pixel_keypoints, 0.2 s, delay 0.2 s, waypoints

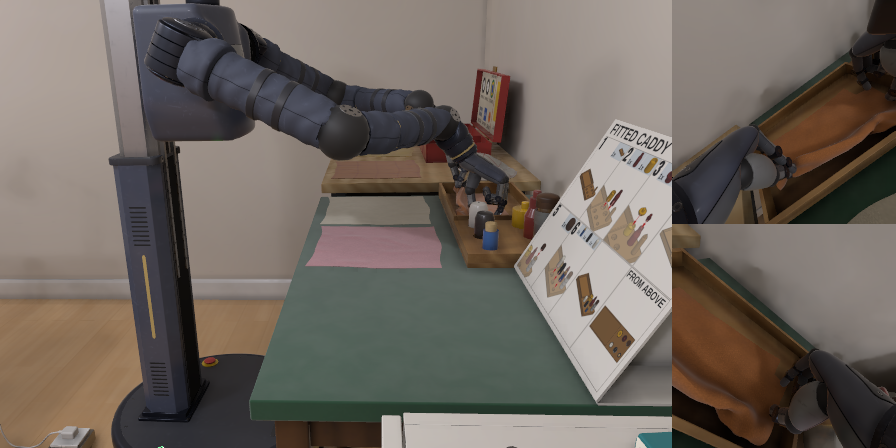R 329 -25 1304, 0 97 25, 100 3 -9, 17, tips 15 24 125, 15 69 126, 6 43 74, -10 40 66, -21 39 60. L 311 -104 1503, 1 98 18, -99 -2 16, 0, tips 14 -45 125, 24 -46 124, 6 -57 127, -11 -43 56, -22 -42 51. Base. Camera 1150, -3 -96 -29

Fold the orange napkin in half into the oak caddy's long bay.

R652401499642482499656483500t500500499i500500500m500500500r500499500l500500500 L623366500617437500625437500t504477490i497508496m499516492r500500500l501500500 B500500499
